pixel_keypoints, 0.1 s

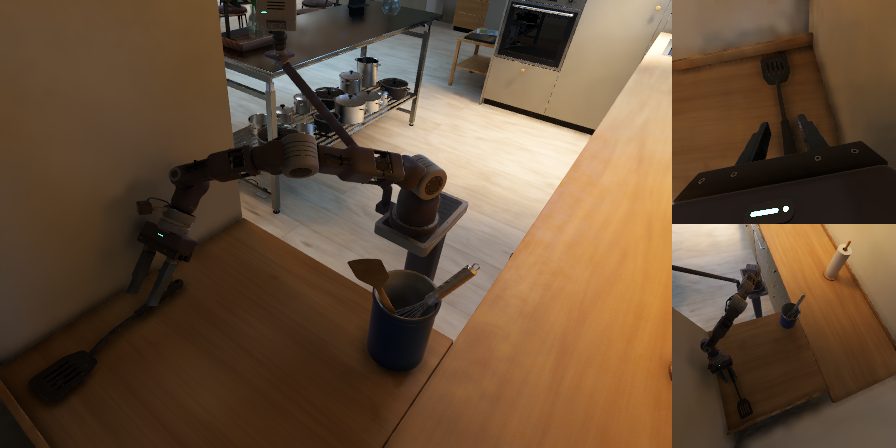R -401 146 880, -39 92 -4, -86 -35 38, 48. Camera 730, 5 -78 -62

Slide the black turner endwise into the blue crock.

R332537511319625510297605510
